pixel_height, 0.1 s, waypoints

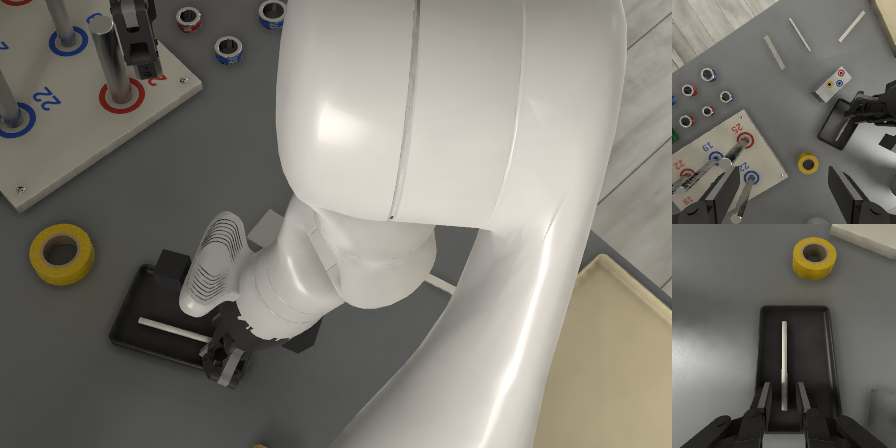R -89 822 325, -39 91 11, 28 0 96, 26. L -151 606 524, 2 100 -1, 19 -2 -98, 85. Camera 855, 2 88 48, 100 -2 0

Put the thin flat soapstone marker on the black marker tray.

R222334033501500499499
